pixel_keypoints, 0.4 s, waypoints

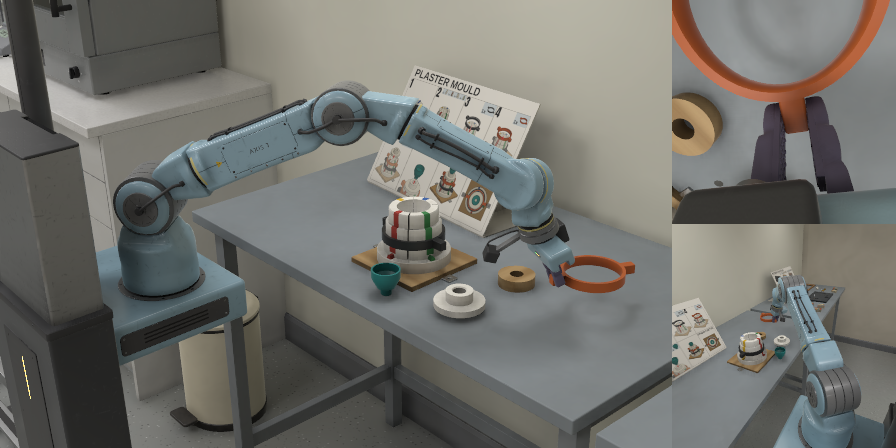R 386 89 1701, 37 81 45, 24 39 -89, 15. Base. Camera 1714, -4 -91 -41

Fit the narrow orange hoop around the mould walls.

R630417556651501540651507548 B500500500
